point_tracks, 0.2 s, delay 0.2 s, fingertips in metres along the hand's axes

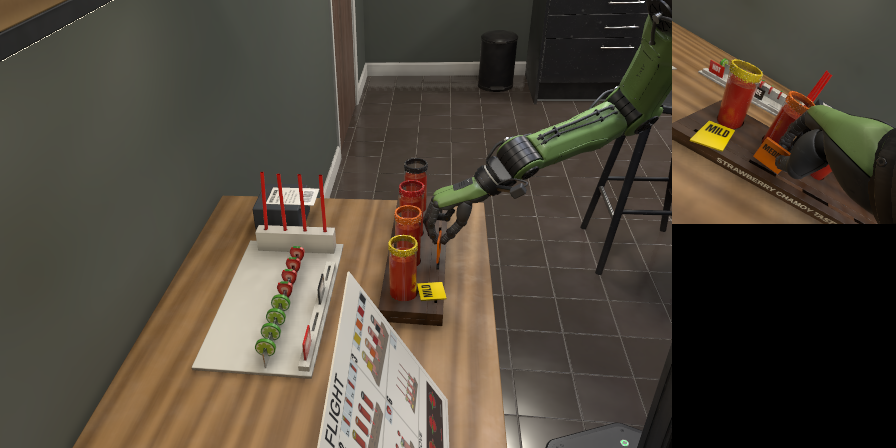R 219 29 1257, -16 88 46, -98 -20 4, 0, tips 17 44 122, 22 59 124, 4 57 125, -10 40 66. Base. Camera 1644, -6 -84 -55
0: (455.7, 184.6, 1.202)
1: (446.2, 238.2, 1.257)
2: (436.6, 236.3, 1.258)
3 thumb: (0.017, 0.044, 0.122)
4 index: (0.022, 0.059, 0.124)
5 middle: (0.004, 0.057, 0.125)
6 ring: (-0.010, 0.040, 0.066)
base: (0.000, 0.000, 0.000)

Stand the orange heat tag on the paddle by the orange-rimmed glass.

0: (456.9, 188.0, 1.207)
1: (444.5, 241.4, 1.259)
2: (435.1, 239.4, 1.258)
3 thumb: (0.017, 0.055, 0.118)
4 index: (0.021, 0.051, 0.121)
5 middle: (0.005, 0.051, 0.123)
6 ring: (-0.010, 0.041, 0.065)
